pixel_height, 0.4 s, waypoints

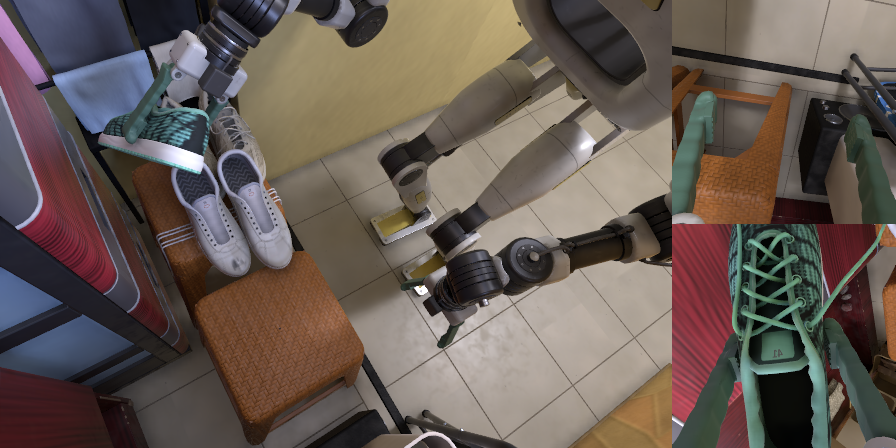R -198 583 394, -56 64 -53, 69 71 14, 72. L 306 896 218, 0 100 1, 51 0 -86, 124. Camera 1064, 11 90 42, 99 -12 0

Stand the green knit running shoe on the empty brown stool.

R213198425533441521490 L433316158500500500500
